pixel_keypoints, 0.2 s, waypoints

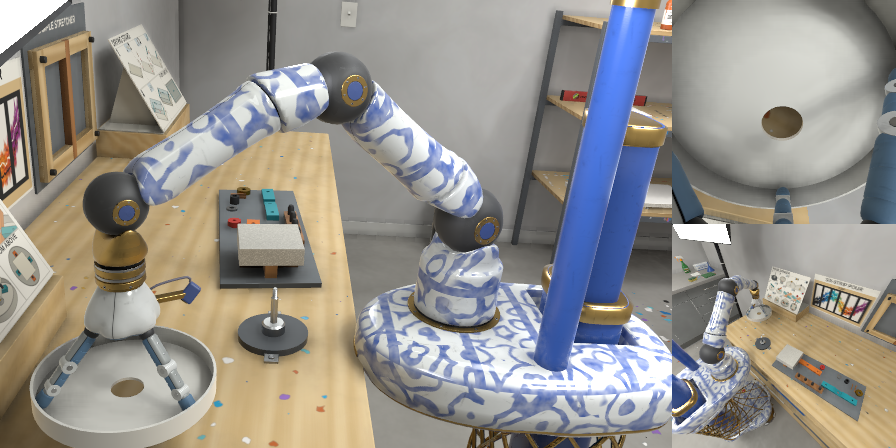R -274 209 862, -7 93 37, 4 37 -93, 142, tips 0 -106 129, 89 50 136, -89 49 137. Base. Camera 1475, 8 -92 -38

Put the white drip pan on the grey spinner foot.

R315570532330645528304744534t500480479i515511476m484512476 B500500500
